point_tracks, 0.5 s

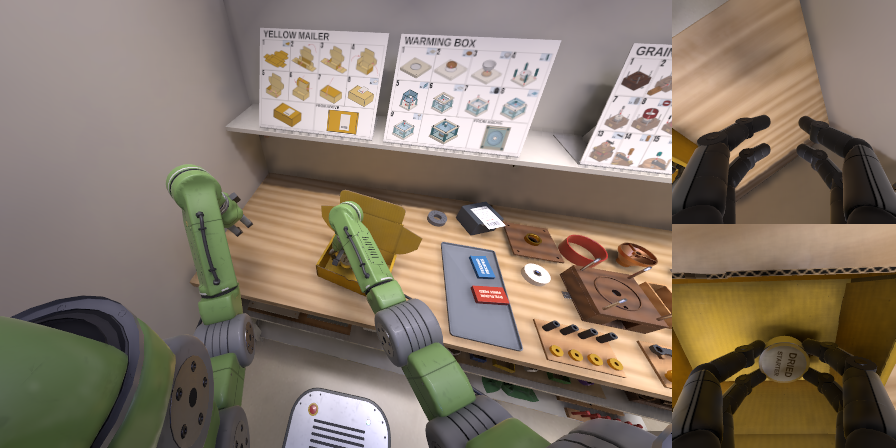R 42 129 813, 6 59 81, -91 -31 29, 40, tips 19 -28 146, 18 28 146, -18 29 146, -18 -28 146. L -298 -14 676, -10 21 97, -68 -73 9, 30, tips 18 23 146, 18 -23 146, -18 -24 146, -18 23 147. Base. Head 10 48. Camera 734, 0 -67 -75
0: (345.9, 241.4, 0.716)
1: (354.1, 261.5, 0.804)
2: (339.0, 255.7, 0.821)
3: (0.019, -0.028, 0.146)
4: (0.018, 0.028, 0.146)
5: (-0.018, 0.029, 0.146)
6: (-0.018, -0.028, 0.146)
10: (220.5, 207.1, 0.559)
11: (230.7, 212.3, 0.678)
12: (241.5, 224.3, 0.674)
13: (0.018, 0.023, 0.146)
14: (0.018, -0.023, 0.146)
15: (-0.018, -0.024, 0.146)
16: (-0.018, 0.023, 0.147)
base: (0.000, 0.000, 0.000)
head: (0.176, 0.839)

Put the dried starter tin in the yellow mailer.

0: (346.0, 245.5, 0.732)
1: (352.0, 263.8, 0.823)
2: (340.9, 259.5, 0.836)
3: (0.018, -0.015, 0.143)
4: (0.018, 0.009, 0.141)
5: (-0.018, 0.010, 0.141)
6: (-0.018, -0.010, 0.141)
10: (220.3, 207.1, 0.559)
11: (230.6, 212.3, 0.678)
12: (241.3, 224.4, 0.674)
13: (0.018, 0.023, 0.147)
